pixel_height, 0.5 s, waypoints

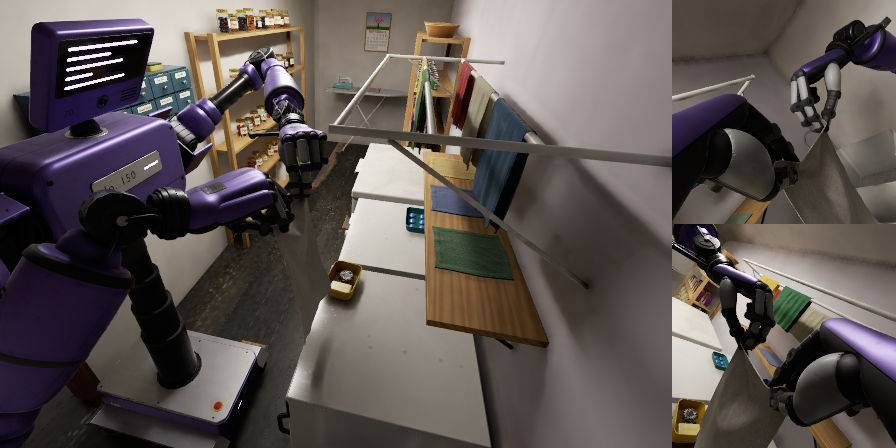R -134 434 626, 43 82 37, 61 -57 55, 0, tips 27 72 216, 41 92 219, 10 91 218, -18 75 98, -39 73 89. L -90 436 811, 20 75 -63, -21 66 72, 0, tips 27 -74 215, 41 -94 219, 11 -92 218, -18 -75 98, -39 -73 89. Camera 936, 2 56 83, 100 -3 0

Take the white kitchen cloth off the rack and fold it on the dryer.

R275225502500500500500t502516494i498490497m499492496r500501500l501500501 L299189500500500500500t501484494i498510496m499508497r500500499l501500500
